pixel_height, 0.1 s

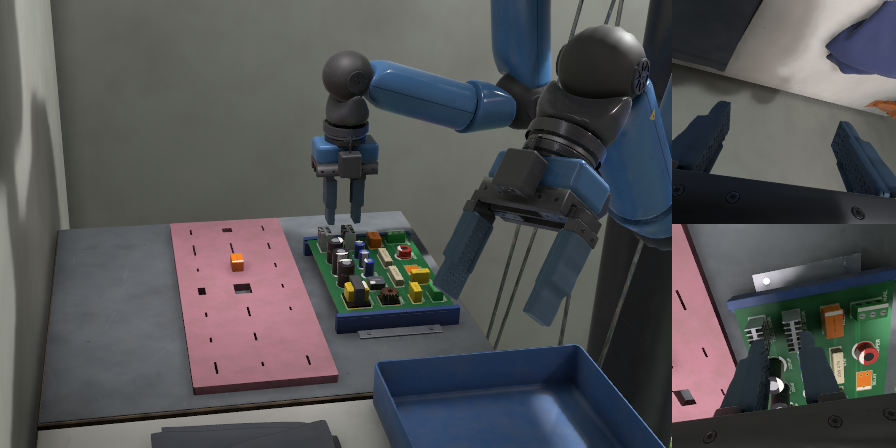R 30 617 1419, 0 100 0, 98 0 21, 30. L 144 385 730, -43 73 -53, 60 -20 -77, 94. Base. Camera 700, 1 41 91, 100 -3 0

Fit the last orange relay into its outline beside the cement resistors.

R318216083500500500505 L492292315500500500500 B500500500
